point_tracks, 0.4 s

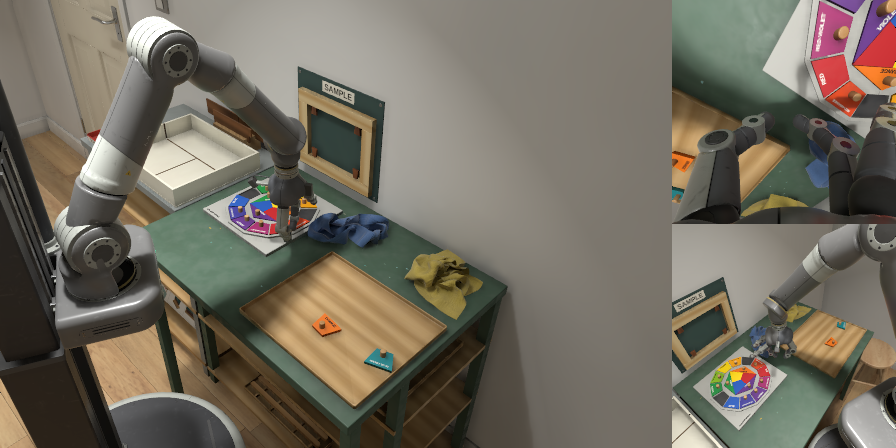R -123 13 1530, 0 80 60, 25 -59 77, 24, tips 0 -25 176, 30 122 160, 0 23 178, -30 125 157. Camera 1009, 2 -80 -60
0: (286.8, 190.6, 1.457)
1: (286.3, 232.8, 1.513)
2: (291.5, 223.0, 1.547)
3: (0.000, -0.025, 0.176)
4: (0.030, 0.122, 0.160)
5: (0.000, 0.023, 0.178)
6: (-0.030, 0.125, 0.157)

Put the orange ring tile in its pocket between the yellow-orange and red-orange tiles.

0: (299.5, 216.7, 1.367)
1: (298.7, 260.6, 1.422)
2: (302.9, 249.3, 1.457)
4: (0.030, 0.125, 0.156)
6: (-0.030, 0.125, 0.156)
